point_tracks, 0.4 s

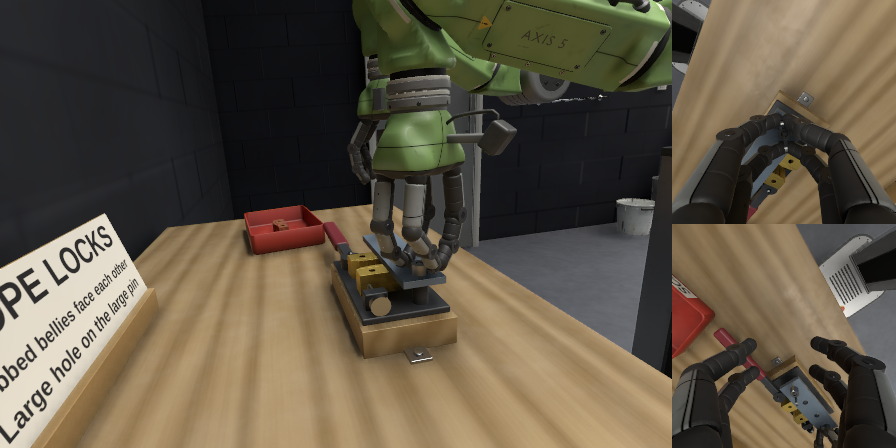R 91 -85 624, 8 96 27, 91 4 -41, 59, tips 18 -38 146, 18 38 146, -18 38 146, -18 -38 146. L 91 34 399, 8 96 26, -74 23 -63, 0, tips 19 4 145, 18 -9 147, -18 -3 146, -18 10 147. Base. Camera 1100, -7 -96 -27
0: (386.6, 97.8, 0.592)
1: (367.0, 173.0, 0.640)
2: (412.8, 172.4, 0.607)
3: (0.018, -0.038, 0.146)
4: (0.018, 0.038, 0.146)
5: (-0.018, 0.038, 0.146)
6: (-0.018, -0.038, 0.146)
10: (417.6, 140.7, 0.367)
11: (413.9, 257.3, 0.392)
12: (424.9, 252.0, 0.405)
13: (0.019, 0.004, 0.145)
14: (0.018, -0.009, 0.147)
15: (-0.018, -0.003, 0.146)
16: (-0.018, 0.010, 0.147)
base: (0.000, 0.000, 0.000)

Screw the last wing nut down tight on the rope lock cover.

0: (386.8, 97.7, 0.592)
1: (367.1, 172.9, 0.640)
2: (413.0, 172.4, 0.607)
4: (0.018, 0.037, 0.146)
5: (-0.018, 0.037, 0.146)
6: (-0.018, -0.038, 0.147)
10: (417.0, 137.4, 0.367)
11: (413.4, 254.1, 0.392)
12: (424.7, 248.9, 0.405)
13: (0.019, 0.005, 0.145)
14: (0.018, -0.009, 0.148)
15: (-0.018, -0.004, 0.146)
16: (-0.018, 0.010, 0.148)
